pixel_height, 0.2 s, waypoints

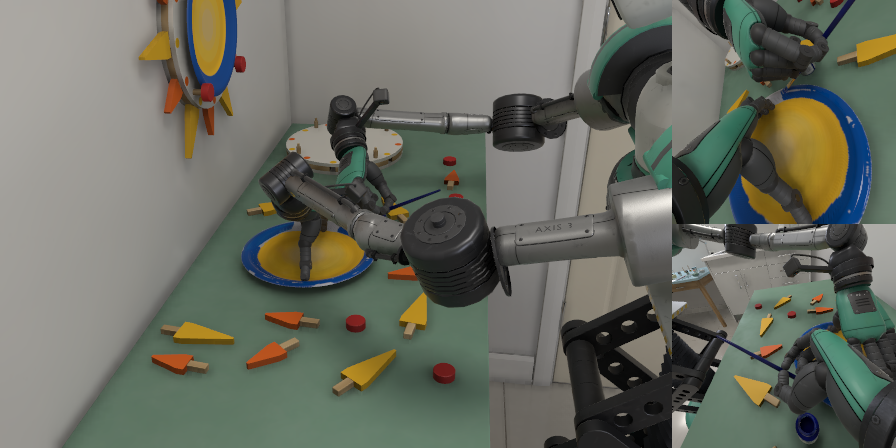R 79 542 1076, 61 70 -36, -47 -5 -88, 0, tips 18 38 106, 19 53 108, 7 45 62, -10 43 56, -22 42 51. L -54 601 1038, 0 100 1, -13 1 -99, 96, tips 16 36 106, 21 -130 107, 5 -130 108, -13 -131 105, -31 -125 83. Base. Camera 603, -1 46 89, 100 3 0

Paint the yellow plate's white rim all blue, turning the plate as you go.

R396223061500520500500t502521489i507476472r500500500l500500500 L313259000499500500500t500499500i500500500m499501501r500500500l500500500 B500500500
